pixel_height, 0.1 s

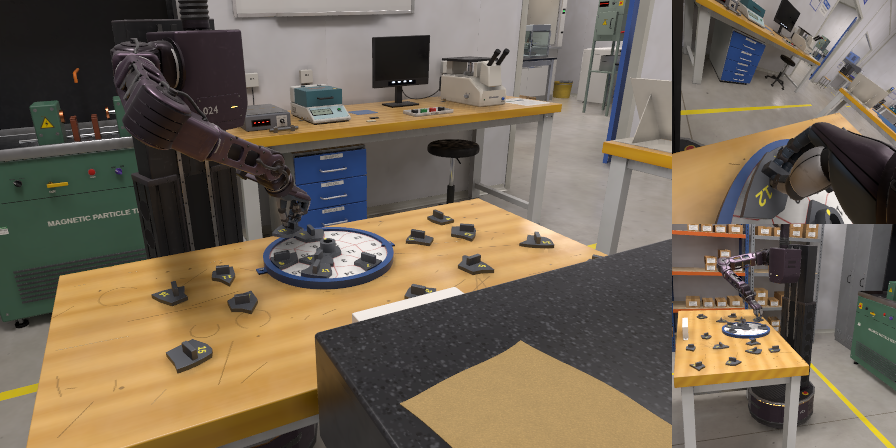R -123 427 1115, -9 99 10, 59 -3 81, 6, tips 12 29 104, 19 47 106, 5 48 105, -9 35 47, -18 35 43. Base. Camera 497, -1 36 93, 100 3 0

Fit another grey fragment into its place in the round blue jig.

R289222067500502501494t501511497i499493498m499496498r500499501l501500500 B500500500
